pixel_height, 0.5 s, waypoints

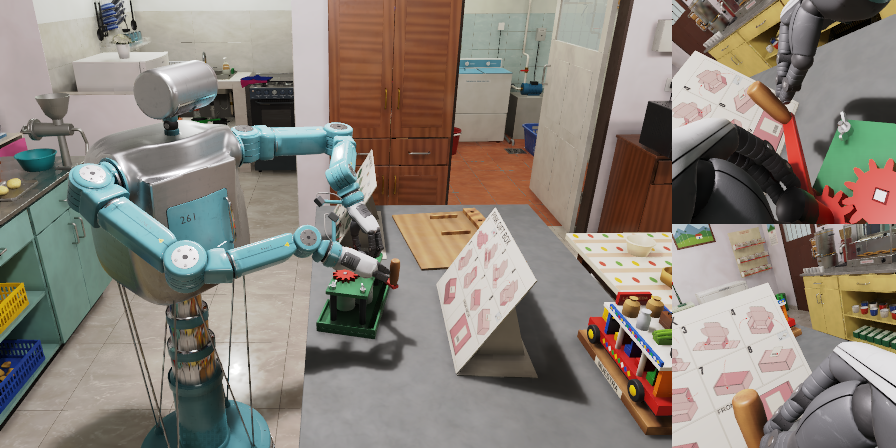R 119 659 1178, 63 57 53, 64 0 -77, 0, tips 14 38 125, 18 50 125, 6 44 72. L 75 673 1306, -1 100 1, -72 -1 70, 25, tips 15 -27 124, 24 -68 125, 6 -66 125. Base. Camera 854, 0 41 91, 100 1 0

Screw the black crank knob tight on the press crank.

R384271195t500504499i500503500m500500500 L364252182498596500485t500491498i499505499m500503499 B500500500
